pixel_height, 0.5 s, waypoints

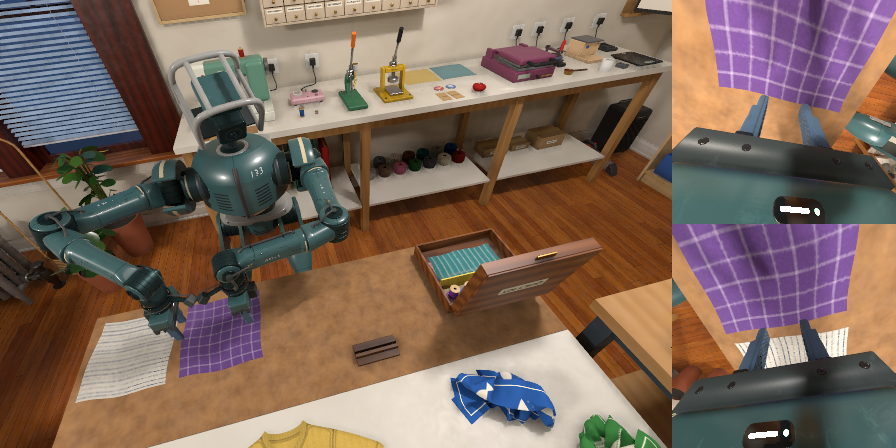R -487 794 434, 0 100 0, 24 0 -97, 44. L -301 796 481, 1 100 0, -23 0 97, 43. Base. Camera 864, -4 69 72, 100 6 0

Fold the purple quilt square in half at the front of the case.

R186335013499501500500 L251320013
